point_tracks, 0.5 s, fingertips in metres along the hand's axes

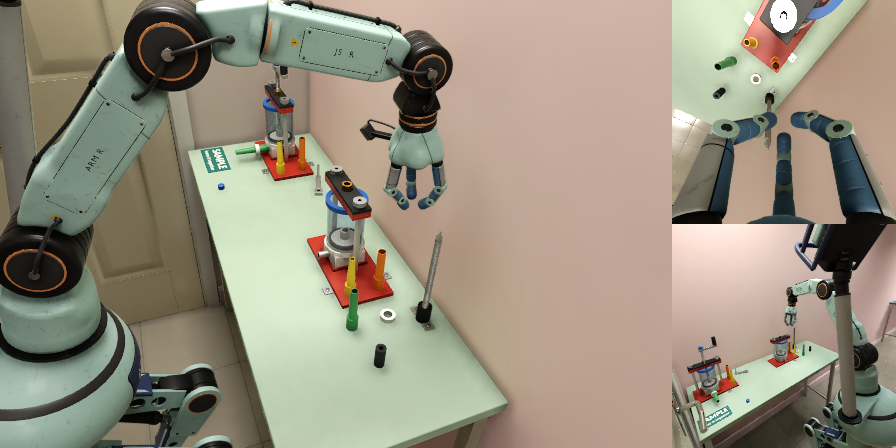R 138 -45 874, 6 76 65, 87 -36 34, 20, tips 0 -18 146, 15 9 147, -16 9 146. Base. Camera 741, 3 -80 -60
0: (415.5, 139.4, 0.796)
1: (403.0, 201.5, 0.867)
2: (421.1, 194.0, 0.881)
3 thumb: (0.000, -0.018, 0.146)
4 index: (0.015, 0.009, 0.147)
5 middle: (-0.016, 0.009, 0.146)
base: (0.000, 0.000, 0.000)

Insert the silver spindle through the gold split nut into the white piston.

0: (445.1, 160.7, 0.756)
1: (431.6, 223.5, 0.828)
2: (451.9, 216.2, 0.838)
3 thumb: (0.000, -0.018, 0.147)
4 index: (0.015, 0.009, 0.146)
5 middle: (-0.016, 0.009, 0.147)
